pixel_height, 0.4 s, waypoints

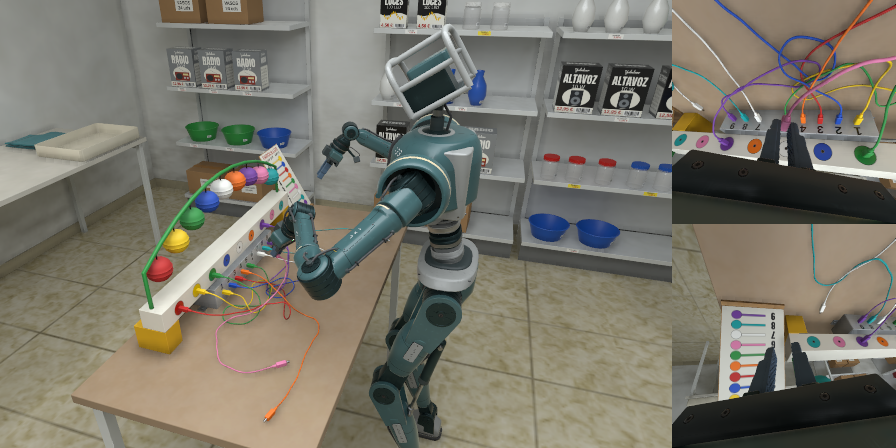R -65 686 1756, -56 83 -4, 7 0 -100, 22. L -192 762 1283, -44 82 37, -63 1 -77, 11. Base. Camera 890, 0 46 89, 100 1 0

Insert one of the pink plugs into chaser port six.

R320173203 L273252082500458500489 B500500500
